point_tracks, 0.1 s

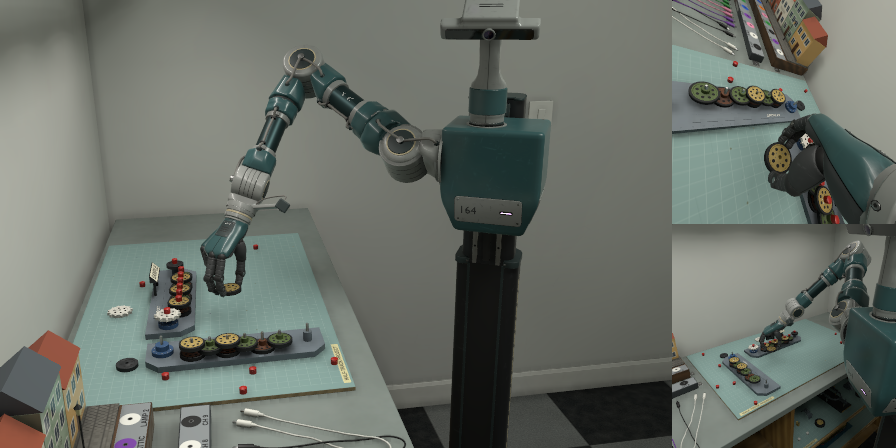R -228 130 1511, 0 95 32, -54 28 -80, 44, tips 15 17 124, 23 76 125, 7 76 125, -10 42 59, -22 41 53. Base. Camera 702, -1 -95 -32
0: (225.0, 231.1, 1.472)
1: (237.8, 278.9, 1.536)
2: (218.1, 289.3, 1.485)
3: (0.015, 0.017, 0.124)
4: (0.023, 0.076, 0.125)
5: (0.007, 0.076, 0.125)
6: (-0.010, 0.042, 0.059)
7: (-0.022, 0.041, 0.053)
base: (0.000, 0.000, 0.000)

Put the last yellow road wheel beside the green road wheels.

0: (236.1, 240.4, 1.423)
1: (245.0, 290.3, 1.483)
2: (232.7, 299.6, 1.440)
3: (0.015, 0.023, 0.123)
4: (0.024, 0.074, 0.125)
5: (0.007, 0.073, 0.125)
6: (-0.011, 0.042, 0.059)
7: (-0.021, 0.041, 0.054)
